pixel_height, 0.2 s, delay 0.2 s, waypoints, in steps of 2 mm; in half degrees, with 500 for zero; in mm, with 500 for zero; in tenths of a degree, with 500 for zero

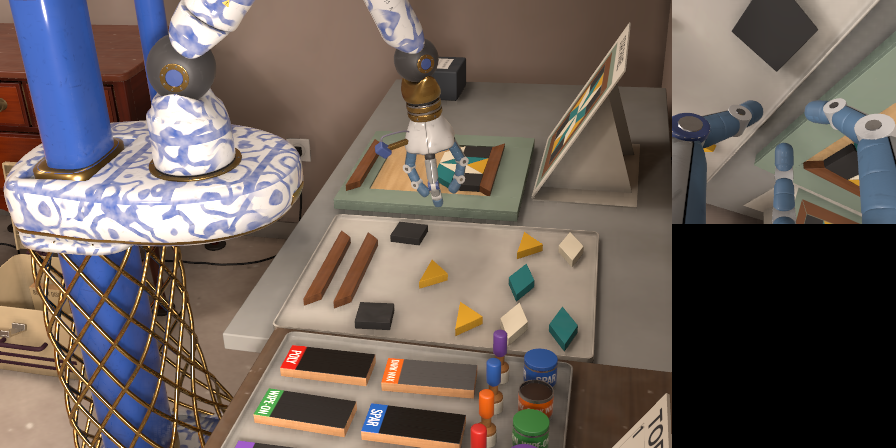R 137 719 1472, 14 99 2, 13 -3 99, 41, tips 0 -29 147, 25 15 147, -25 15 146. Base. Camera 1594, -3 46 88, 100 7 0

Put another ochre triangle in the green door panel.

R435225432497480510501t500500500i500500500m500500500 B501500500
